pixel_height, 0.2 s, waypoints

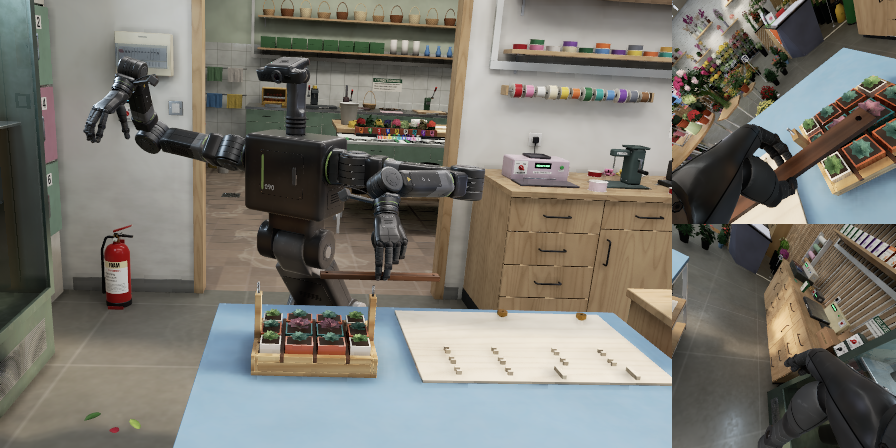R -655 247 1820, 0 100 0, -47 0 -88, 96, tips 15 -12 123, 21 106 124, 4 106 125, -13 107 122, -28 104 102. L 130 475 1369, 0 100 -3, -9 3 100, 22, tips 15 -29 124, 24 -66 125, 6 -65 125, -10 -42 57, -22 -42 51. Base. Camera 657, 1 26 97, 100 -5 0

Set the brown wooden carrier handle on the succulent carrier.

R111136410 L359267198500502501485t500492498i499503499m500504499r500500500l500500500 B500500500
